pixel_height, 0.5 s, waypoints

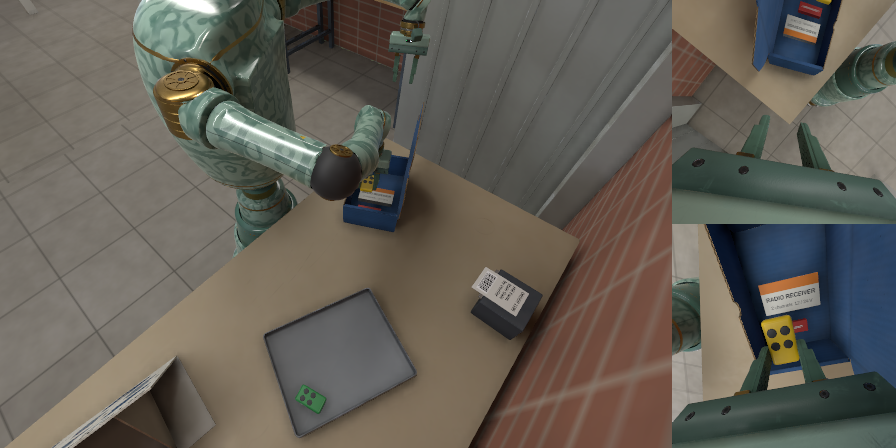R 77 712 653, 0 100 -1, 97 0 -24, 36. L 197 566 959, -7 97 -25, -97 -1 24, 39. Base. Camera 836, -2 81 58, 100 2 0

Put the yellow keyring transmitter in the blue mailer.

R371166085501503500483 L402077270500500500500 B500500500
